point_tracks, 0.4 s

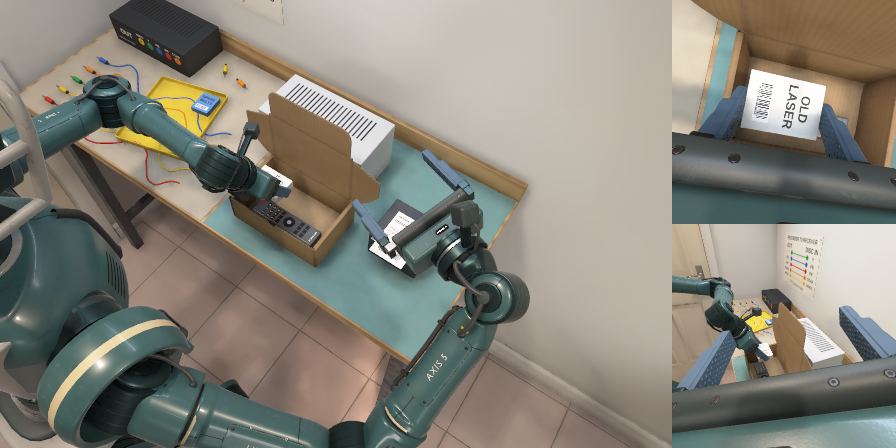R 82 -55 727, -53 -69 50, 81 -58 5, 110. L -139 -86 1094, 31 5 95, 82 49 -29, 73. Base. Camera 1002, 1 -53 -85
0: (449.1, 244.2, 0.666)
1: (356.5, 210.4, 0.723)
2: (431.7, 156.2, 0.730)
10: (241.3, 173.6, 0.980)
11: (286.4, 192.4, 1.081)
12: (251.5, 171.5, 1.108)
base: (0.000, 0.000, 0.000)

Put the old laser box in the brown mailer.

0: (449.0, 243.9, 0.666)
1: (356.3, 210.2, 0.723)
2: (431.6, 156.0, 0.730)
10: (244.1, 174.1, 0.990)
11: (287.8, 192.5, 1.091)
12: (254.4, 172.7, 1.117)
